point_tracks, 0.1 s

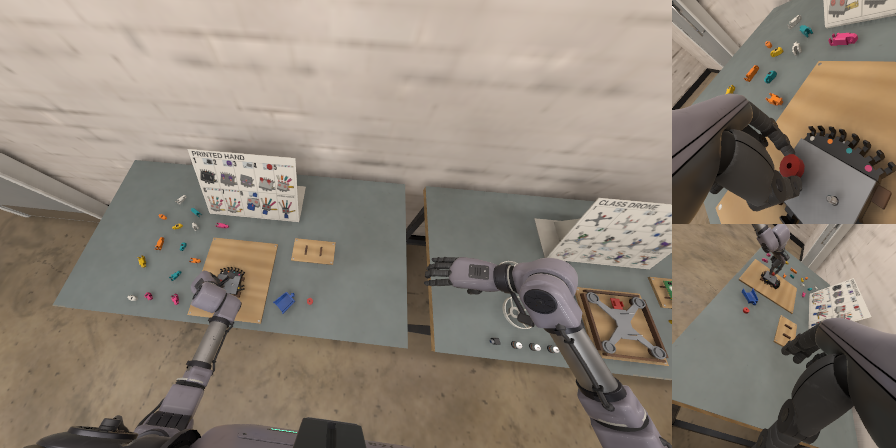R 318 172 628, -1 39 92, -96 -26 11, 96, tips 15 -12 123, 26 105 124, 5 106 125, -16 106 122, -40 102 103. L -460 231 874, 0 40 92, 83 51 -22, 10, tips 15 -29 124, 22 -63 126, 5 -44 63, -12 -42 56, -27 -39 52. Base. Camera 944, 0 -39 -92
0: (472.8, 277.2, 0.518)
1: (469.5, 290.4, 0.622)
2: (427.6, 278.3, 0.634)
3: (0.015, -0.012, 0.123)
4: (0.026, 0.105, 0.124)
5: (0.005, 0.106, 0.125)
6: (-0.016, 0.106, 0.122)
7: (-0.040, 0.102, 0.103)
10: (200.3, 276.6, 0.764)
11: (219.9, 284.2, 0.871)
12: (214.5, 280.0, 0.878)
13: (0.015, -0.029, 0.124)
14: (0.022, -0.063, 0.126)
15: (0.005, -0.044, 0.063)
16: (-0.012, -0.042, 0.056)
17: (-0.027, -0.039, 0.052)
base: (0.000, 0.000, 0.000)

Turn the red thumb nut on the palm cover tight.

0: (472.7, 277.2, 0.518)
1: (469.5, 290.4, 0.622)
2: (427.6, 278.3, 0.634)
10: (199.8, 276.6, 0.764)
11: (217.7, 284.1, 0.871)
12: (216.3, 279.5, 0.878)
13: (0.017, -0.043, 0.120)
14: (0.021, -0.050, 0.121)
16: (-0.011, -0.041, 0.057)
17: (-0.027, -0.039, 0.051)
